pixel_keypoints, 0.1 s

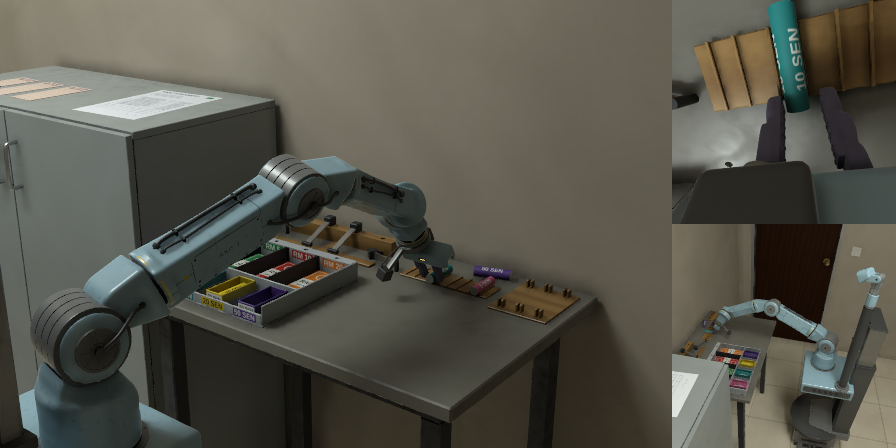R 186 99 1863, 32 69 64, 78 19 -60, 28. Base. Camera 724, -1 -95 -32

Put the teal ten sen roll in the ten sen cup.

R573512500
